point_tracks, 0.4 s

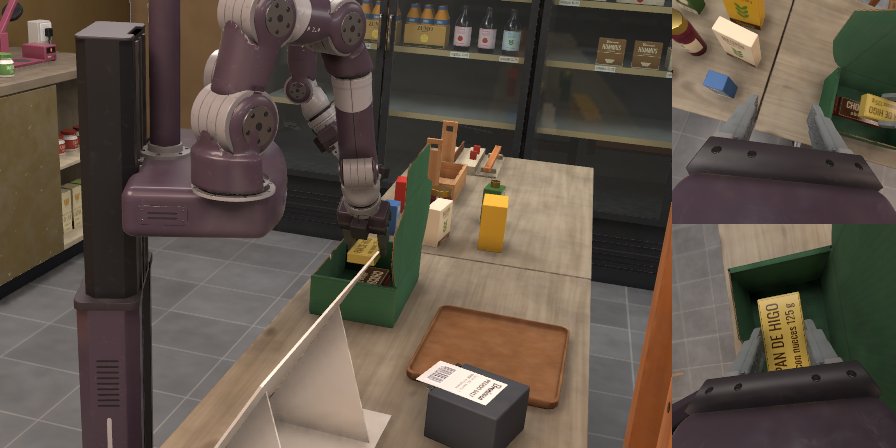R 64 44 1675, 10 63 77, 96 14 -24, 55. L 53 -125 1886, 59 79 17, -16 32 -94, 70. Base. Camera 1510, 6 -94 -32
0: (362.2, 206.3, 1.582)
1: (348.7, 242.1, 1.684)
2: (385.1, 247.7, 1.666)
10: (327.3, 124.7, 1.866)
11: (356.0, 173.0, 1.844)
12: (361.2, 162.8, 1.929)
base: (0.000, 0.000, 0.000)

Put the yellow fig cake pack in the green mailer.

0: (363.2, 229.8, 1.595)
1: (355.0, 264.6, 1.695)
2: (381.0, 268.8, 1.681)
10: (327.5, 124.7, 1.866)
11: (356.1, 173.0, 1.844)
12: (361.4, 162.9, 1.928)
